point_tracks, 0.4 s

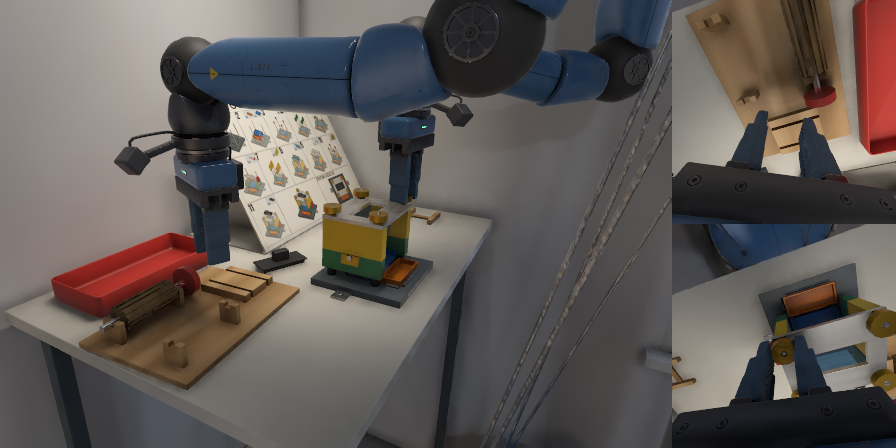R 111 -51 713, -2 94 34, -58 27 -77, 25. L -166 32 586, -1 94 34, -58 -29 76, 36. Base. Camera 326, 2 -94 -34
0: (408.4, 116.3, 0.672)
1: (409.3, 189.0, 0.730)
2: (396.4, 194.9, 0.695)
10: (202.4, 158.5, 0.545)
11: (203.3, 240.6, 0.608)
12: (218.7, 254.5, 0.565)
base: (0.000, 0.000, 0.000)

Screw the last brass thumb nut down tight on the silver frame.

0: (408.4, 116.5, 0.672)
1: (414.9, 192.1, 0.714)
2: (390.8, 192.0, 0.712)
10: (202.4, 158.3, 0.545)
11: (203.3, 240.5, 0.608)
12: (218.7, 254.4, 0.565)
